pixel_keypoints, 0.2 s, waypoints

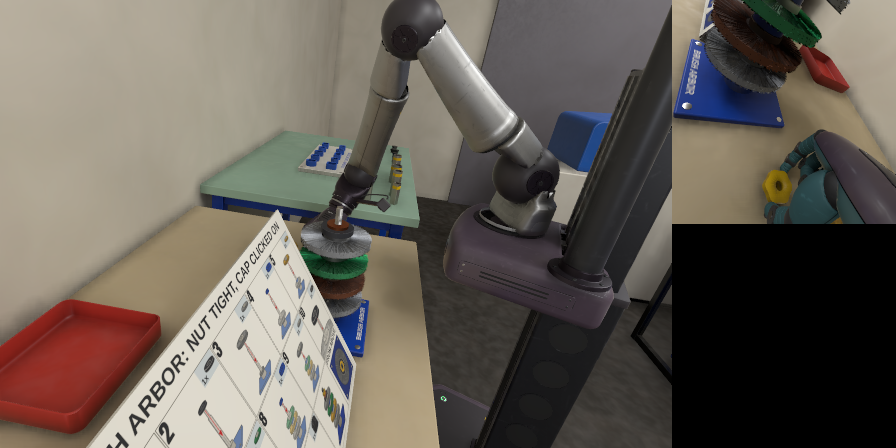R -34 98 882, -11 90 42, -70 22 -67, 24, tips 16 20 124, 15 73 126, 7 45 63, -10 43 56, -22 41 51. Base. Camera 478, 11 -90 -41

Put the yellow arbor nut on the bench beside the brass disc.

R491472483497536493475549471t499479500i500523500m500499506r500499504l500499503 B500500500
